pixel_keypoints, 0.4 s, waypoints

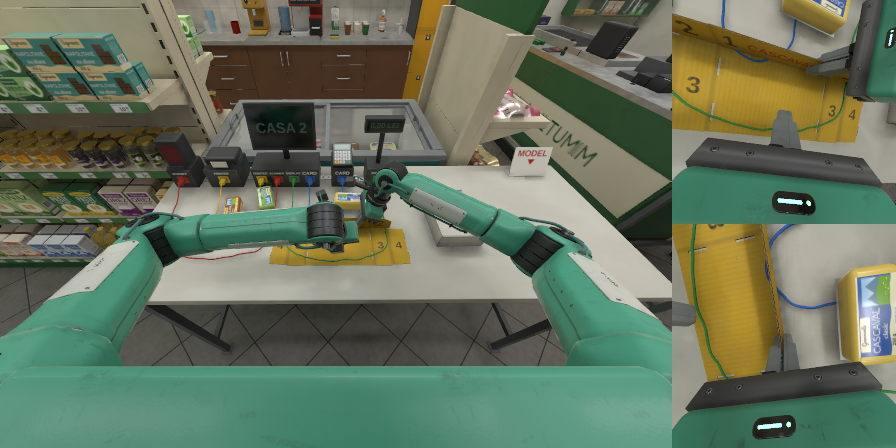R 70 0 745, -37 60 71, 0 -77 64, 1. L 16 50 649, 18 24 95, 98 -14 -15, 0. Base. Head 0 50. Camera 596, 0 -64 -77

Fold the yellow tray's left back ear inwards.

R538462501520501505520497497 L452472540472497523466499524 B500500500
